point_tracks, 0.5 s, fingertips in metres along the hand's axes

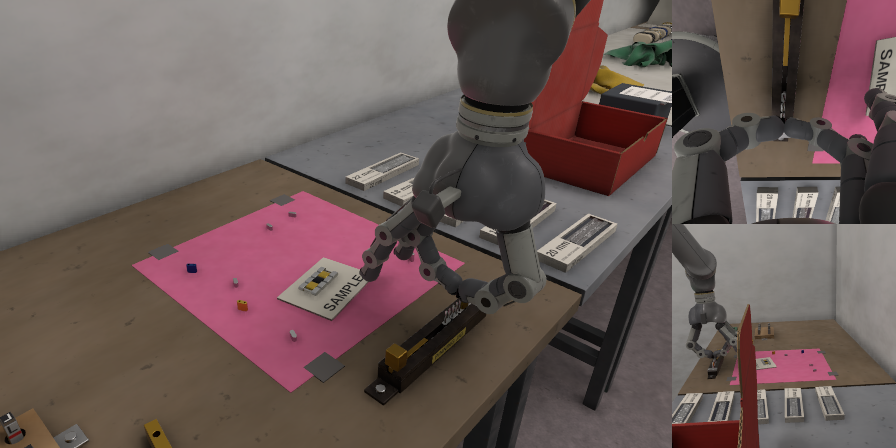R 128 72 547, -3 85 52, -72 -38 58, 0, tips 0 -12 157, 30 95 176, 0 10 159, -30 95 176. Base. Camera 379, 0 -87 -49
0: (478.3, 189.2, 0.485)
1: (466.7, 296.6, 0.541)
2: (450.2, 287.7, 0.553)
3 thumb: (0.000, -0.012, 0.157)
4 index: (0.030, 0.095, 0.176)
5 middle: (0.000, 0.010, 0.159)
6 ring: (-0.030, 0.095, 0.176)
base: (0.000, 0.000, 0.000)

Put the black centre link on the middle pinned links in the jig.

0: (476.6, 195.4, 0.488)
1: (465.4, 301.5, 0.544)
2: (449.0, 292.6, 0.556)
3 thumb: (0.000, -0.001, 0.150)
5 middle: (0.000, -0.009, 0.146)
